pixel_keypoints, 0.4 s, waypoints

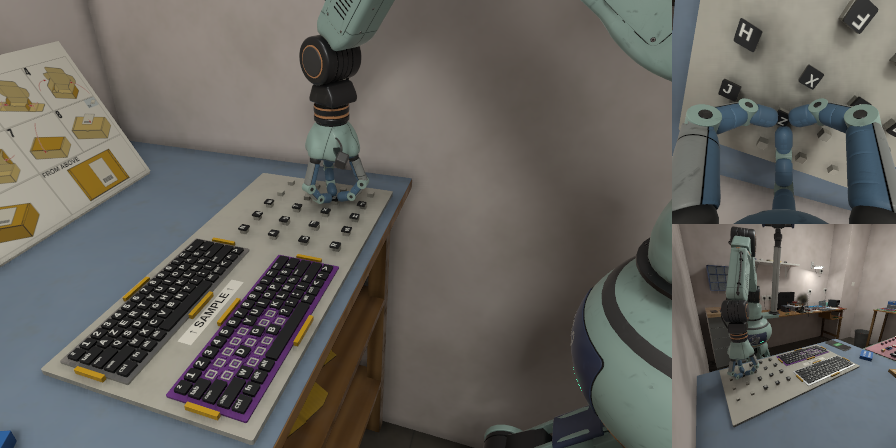R -4 -46 881, 2 85 52, -94 -16 30, 13, tips 0 -15 132, 13 7 133, -12 7 133. Base. Camera 435, -2 -85 -52

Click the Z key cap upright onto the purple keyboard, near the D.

R495361492502456494491453490t500502499i496498497m505498497
